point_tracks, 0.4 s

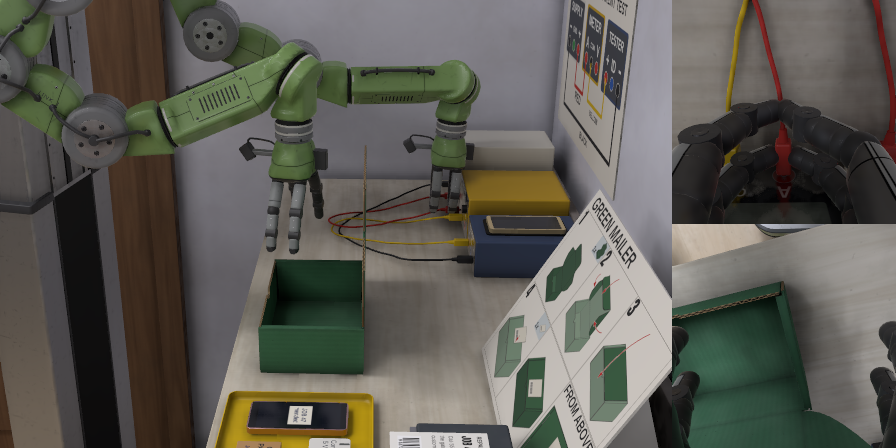R -65 4 1504, 0 92 38, 25 -37 89, 126, tips 18 -74 147, 18 74 147, -18 74 147, -18 -74 147. L 216 -37 1876, -6 92 39, 8 -39 92, 0, tips 19 1 146, 18 -8 147, -18 -10 146, -18 11 145. Base. Camera 719, 0 -92 -38
0: (293.6, 155.4, 1.458)
1: (281.7, 243.2, 1.439)
2: (307.4, 209.5, 1.569)
3: (0.018, -0.074, 0.147)
4: (0.018, 0.074, 0.147)
5: (-0.018, 0.074, 0.147)
6: (-0.018, -0.074, 0.147)
10: (447.9, 148.3, 1.829)
11: (441.4, 202.7, 1.885)
12: (441.7, 206.3, 1.866)
13: (0.019, 0.001, 0.146)
14: (0.018, -0.008, 0.147)
15: (-0.018, -0.010, 0.146)
16: (-0.018, 0.011, 0.145)
base: (0.000, 0.000, 0.000)

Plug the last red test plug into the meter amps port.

0: (294.3, 155.7, 1.458)
1: (282.4, 243.5, 1.439)
2: (308.1, 209.8, 1.569)
10: (453.2, 147.4, 1.827)
11: (447.2, 202.0, 1.883)
12: (447.6, 205.6, 1.864)
13: (0.019, -0.031, 0.122)
14: (0.018, 0.038, 0.110)
15: (-0.018, 0.031, 0.116)
16: (-0.018, -0.030, 0.116)
